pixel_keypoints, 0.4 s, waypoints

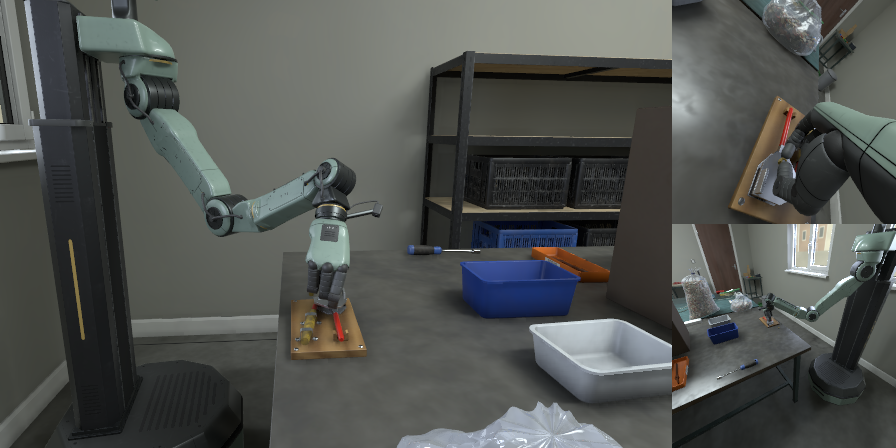R -9 158 809, -9 96 27, -5 27 -96, 0, tips 20 43 128, 25 68 130, 8 54 76, -13 52 68. Base. Camera 361, 1 -98 -22

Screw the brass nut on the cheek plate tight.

R501535497492615499498624497t500495500i499505500m500499501r500500500 B500500500
